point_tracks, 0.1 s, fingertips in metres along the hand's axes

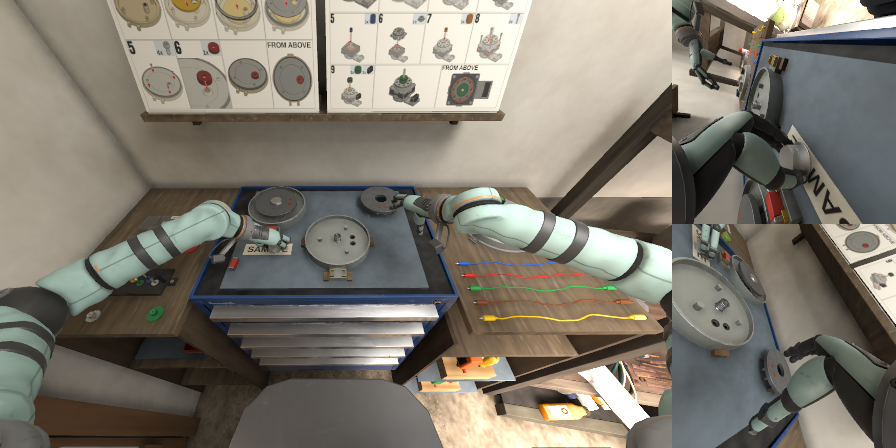R 183 -13 586, 3 40 92, -62 -71 32, 81, tips 13 -10 103, 18 89 104, 3 90 105. L -173 63 648, 0 34 94, -100 0 0, 33, tips 13 -12 105, 18 -57 105, 3 -59 105. Base. Head 0 45. Camera 543, 0 -69 -72
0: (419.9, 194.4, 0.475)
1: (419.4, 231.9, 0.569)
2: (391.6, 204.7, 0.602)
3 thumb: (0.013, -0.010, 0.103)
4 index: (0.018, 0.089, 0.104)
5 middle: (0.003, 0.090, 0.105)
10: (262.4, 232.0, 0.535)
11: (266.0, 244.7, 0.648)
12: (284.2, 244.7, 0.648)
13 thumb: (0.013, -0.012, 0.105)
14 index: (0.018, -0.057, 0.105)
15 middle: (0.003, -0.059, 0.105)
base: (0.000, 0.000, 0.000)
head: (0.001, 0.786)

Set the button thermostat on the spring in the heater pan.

0: (419.9, 194.4, 0.476)
1: (419.4, 231.9, 0.569)
2: (391.5, 204.7, 0.602)
10: (261.8, 230.3, 0.531)
11: (268.5, 243.4, 0.643)
12: (280.9, 243.3, 0.643)
13 thumb: (0.014, -0.028, 0.102)
14 index: (0.017, -0.048, 0.103)
15 middle: (0.003, -0.055, 0.104)
